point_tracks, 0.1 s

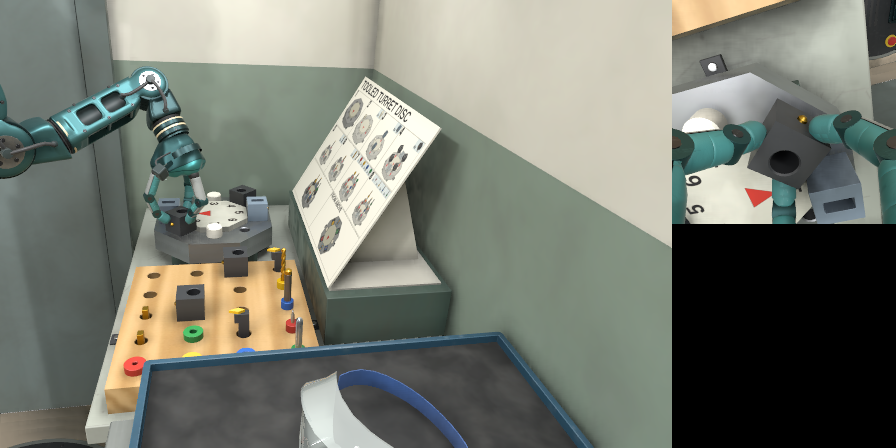R -303 -19 1034, -7 90 43, -83 -29 47, 38, tips 0 -23 149, 25 15 151, -26 15 152. Base. Camera 1387, 6 -91 -42
0: (177.1, 154.8, 0.983)
1: (190.9, 217.7, 1.020)
2: (170.3, 209.3, 1.048)
3: (0.000, -0.023, 0.149)
4: (0.025, 0.015, 0.151)
5: (-0.026, 0.015, 0.152)
base: (0.000, 0.000, 0.000)

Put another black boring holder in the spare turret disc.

0: (177.2, 156.4, 0.984)
1: (188.3, 218.0, 1.025)
2: (172.9, 211.7, 1.046)
3: (0.000, -0.005, 0.140)
4: (-0.013, -0.002, 0.126)
5: (0.013, -0.003, 0.126)
